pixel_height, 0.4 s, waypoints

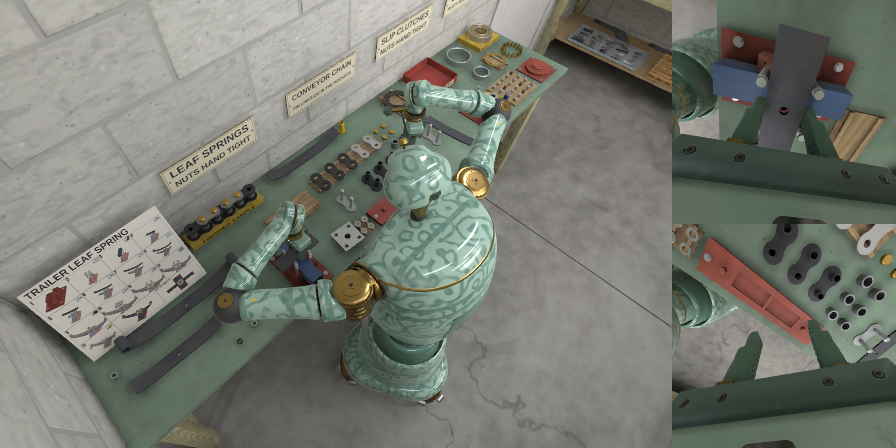R 252 1026 976, 0 100 0, -10 0 99, 56. L -127 1149 610, 0 100 0, -70 0 71, 45. Base. Camera 1268, 0 85 53, 100 0 0

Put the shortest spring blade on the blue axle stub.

R407141242500501500500 L296251109500501500490 B500500500
